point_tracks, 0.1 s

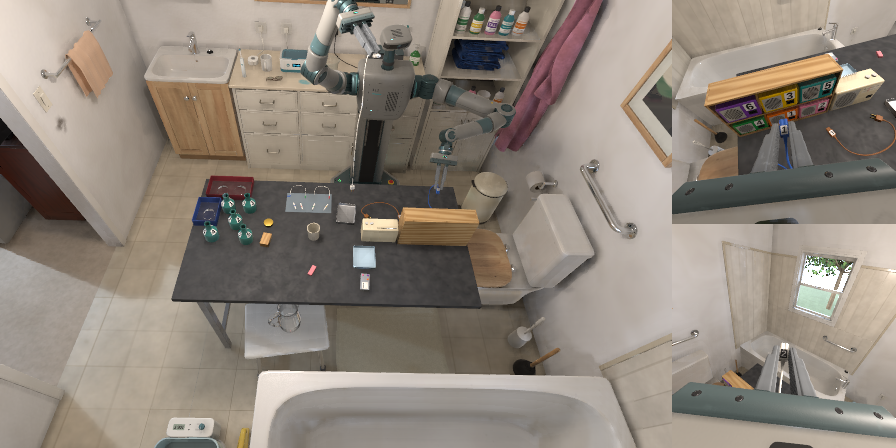R 134 -612 1308, 45 87 -18, -86 38 -33, 17. L 521 -186 1873, -15 98 11, -99 -16 6, 17. Base. Camera 1592, 4 -59 -81
0: (357.0, 24.0, 1.330)
1: (377.2, 48.9, 1.314)
2: (368.4, 51.3, 1.301)
10: (442.0, 162.6, 1.860)
11: (434.0, 185.7, 1.874)
12: (441.3, 186.8, 1.872)
base: (0.000, 0.000, 0.000)

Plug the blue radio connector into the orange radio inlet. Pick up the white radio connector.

0: (357.0, 23.8, 1.330)
1: (375.2, 49.3, 1.311)
2: (370.5, 50.6, 1.304)
10: (434.7, 173.5, 1.893)
11: (429.8, 196.7, 1.905)
12: (433.6, 197.1, 1.905)
